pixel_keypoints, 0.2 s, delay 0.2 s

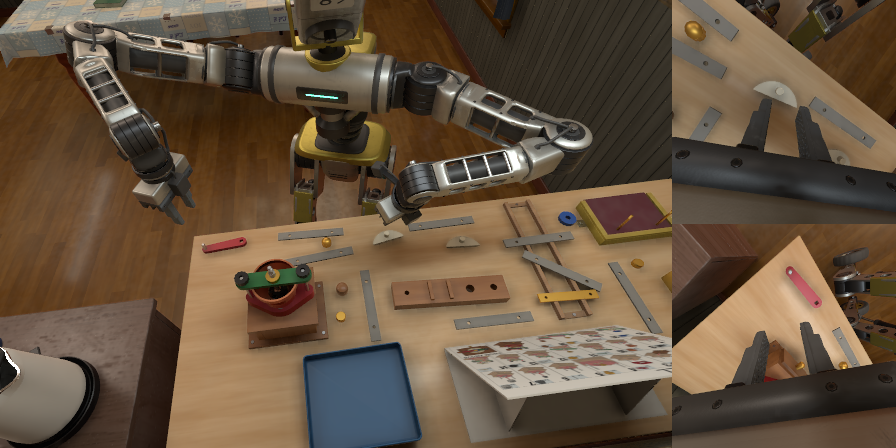R -329 -28 775, 4 57 82, 29 -79 54, 36. L 137 -20 860, -6 26 96, 87 -46 18, 29. Base. Camera 827, -4 -57 -82

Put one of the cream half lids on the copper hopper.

R321421503339493503353463503 L564471552560485546542493548 B500500500
